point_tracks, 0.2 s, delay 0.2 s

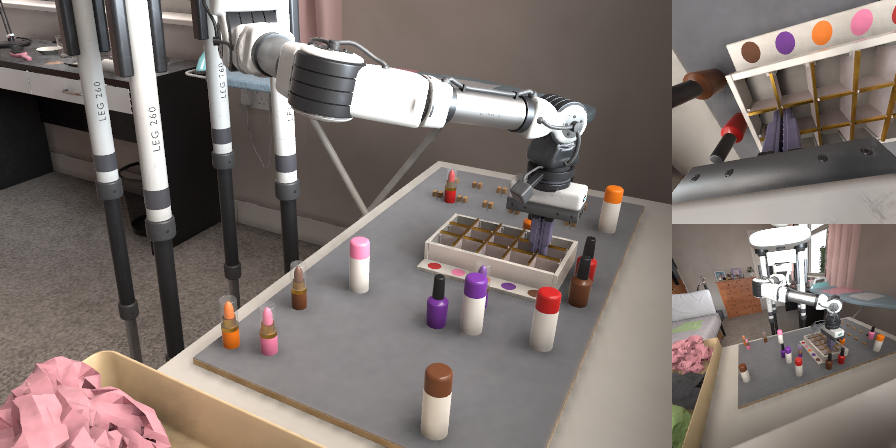R 333 45 1044, 1 90 44, -85 -22 47, 2. Base. Camera 540, 0 -90 -43
0: (547.4, 182.5, 0.991)
1: (544.2, 251.7, 1.039)
2: (530.9, 248.5, 1.049)
base: (0.000, 0.000, 0.000)

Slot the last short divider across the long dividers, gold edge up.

0: (547.1, 184.1, 0.992)
1: (547.4, 254.0, 1.037)
2: (527.3, 249.2, 1.053)
